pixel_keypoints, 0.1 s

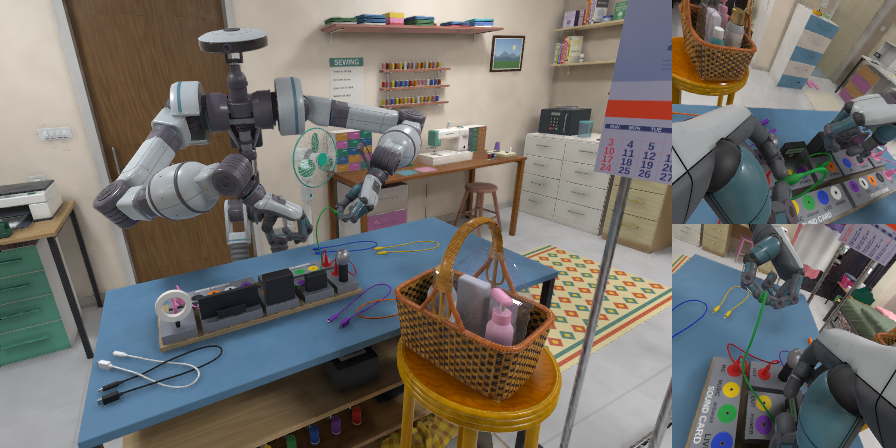R -128 58 1046, 5 89 45, 100 -8 4, 10, tips 24 37 133, 26 79 135, 8 55 93. L 9 -20 1145, -77 62 15, -27 -53 81, 0, tips 25 -45 133, 28 -69 136, 8 -56 79. Base. Camera 576, -4 -94 -35

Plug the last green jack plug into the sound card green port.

R452464498454518513464519506t500500501i500500500m500500500 L532452500t501495498i501507496m500500501 B500500500
